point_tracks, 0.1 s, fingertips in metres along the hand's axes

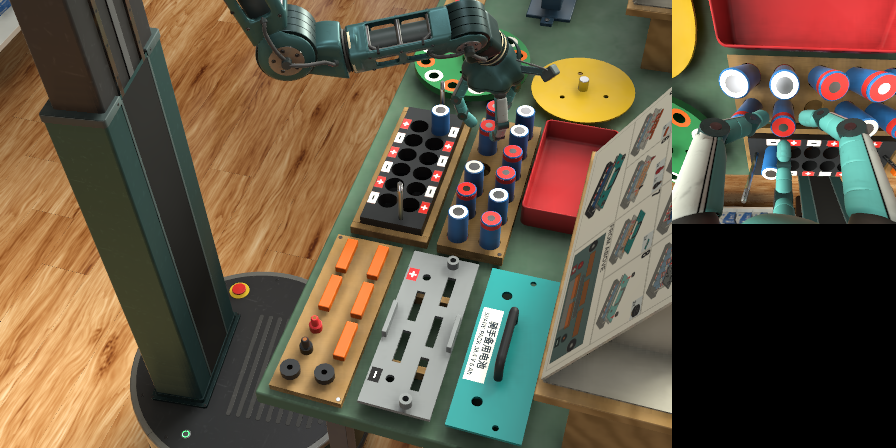R 260 -173 1525, 7 67 74, -74 53 -41, 41, tips 0 -29 153, 25 15 152, -25 14 153. Base. Camera 1114, -8 -67 -74
0: (492.0, 64.1, 1.437)
1: (500.1, 112.2, 1.538)
2: (476.0, 129.7, 1.513)
3 thumb: (0.000, -0.029, 0.153)
4 index: (0.025, 0.015, 0.152)
5 middle: (-0.025, 0.014, 0.153)
base: (0.000, 0.000, 0.000)

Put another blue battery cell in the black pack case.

0: (491.7, 68.2, 1.443)
1: (499.8, 115.8, 1.544)
2: (475.9, 133.2, 1.519)
3 thumb: (0.000, -0.029, 0.152)
5 middle: (-0.024, 0.015, 0.152)
